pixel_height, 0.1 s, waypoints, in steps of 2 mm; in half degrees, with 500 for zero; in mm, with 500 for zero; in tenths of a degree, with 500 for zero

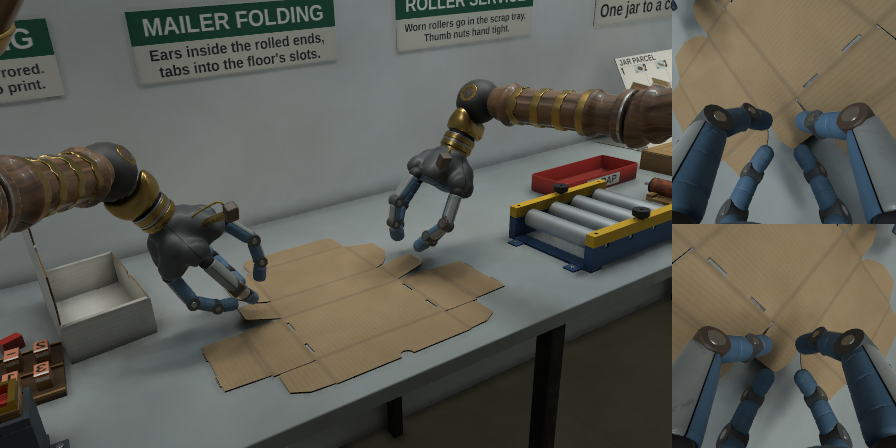R 109 419 942, -50 82 -27, -47 0 88, 43, tips 0 -31 179, 31 0 179, 0 31 179, -30 0 179. L -186 418 785, 50 82 27, 47 0 -88, 42, tips 0 31 178, 31 0 179, 0 -31 179, -30 0 179. Base. Camera 1283, -3 38 93, 100 8 0

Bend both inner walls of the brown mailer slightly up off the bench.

R454237432507500487499t500501500i499500500m500499500r499500500 L213313432493500514501t500499500i500500500m500500500r499500500 B500500500
